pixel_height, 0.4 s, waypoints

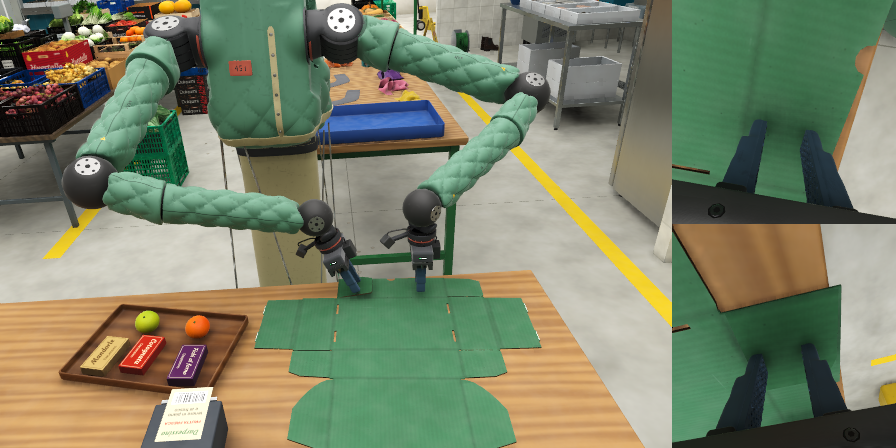R 3 753 1062, 42 91 -2, 6 0 100, 30. L 165 753 1053, 0 100 0, 6 0 100, 30. Base. Camera 778, -3 48 88, 100 6 0

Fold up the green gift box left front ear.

R354283020500500500500 L455273047500500500500 B500500500
